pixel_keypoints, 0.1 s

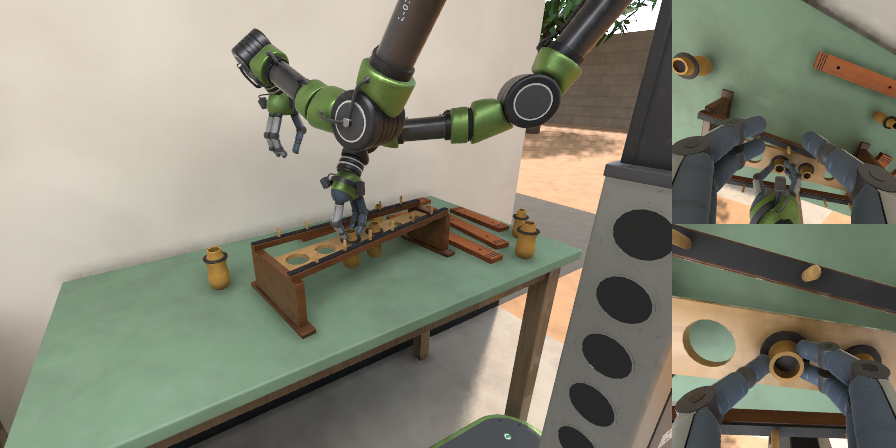R 33 19 867, 6 92 40, 64 -34 69, 21, tips 0 -19 145, 12 19 146, -12 19 147. L -123 -193 918, 5 93 38, 67 -31 68, 32, tips 0 25 146, 12 -24 147, -12 -24 147. Base. Camera 475, -4 -92 -38

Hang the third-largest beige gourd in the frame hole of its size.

R510440500506516497519505503t500499500i500503500m500503500 L447314500458385497445390503t500501499i500500499m500500499
